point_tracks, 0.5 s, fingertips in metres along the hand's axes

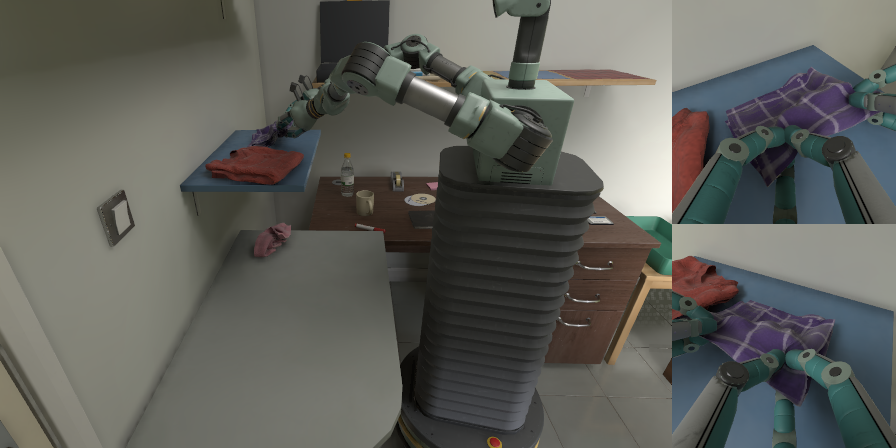R -170 -373 1382, -79 60 -8, -13 -4 99, 2, tips 0 -7 149, 7 6 148, -9 6 148. L -178 -320 1285, -72 19 67, 28 -80 53, 2, tips 0 8 148, 5 -3 147, -13 -5 149. Base. Camera 1543, -2 -88 -48
0: (314.2, 99.1, 1.392)
1: (287.4, 117.7, 1.371)
2: (287.3, 119.2, 1.393)
3 thumb: (0.000, -0.007, 0.149)
4 index: (0.007, 0.006, 0.148)
5 middle: (-0.009, 0.006, 0.148)
10: (305.5, 112.7, 1.205)
11: (282.5, 124.3, 1.291)
12: (280.1, 128.7, 1.279)
13 thumb: (0.000, 0.008, 0.148)
14 index: (0.005, -0.003, 0.147)
15 middle: (-0.013, -0.005, 0.149)
base: (0.000, 0.000, 0.000)

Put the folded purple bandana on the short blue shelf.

0: (325.2, 104.0, 1.397)
1: (301.6, 126.4, 1.379)
2: (301.3, 127.8, 1.409)
3 thumb: (0.000, 0.012, 0.138)
4 index: (-0.013, -0.007, 0.134)
5 middle: (0.011, -0.006, 0.135)
10: (318.8, 117.9, 1.213)
11: (297.7, 133.0, 1.304)
12: (295.2, 138.5, 1.288)
13 thumb: (0.000, -0.009, 0.138)
14 index: (-0.013, 0.007, 0.135)
15 middle: (0.011, 0.006, 0.135)
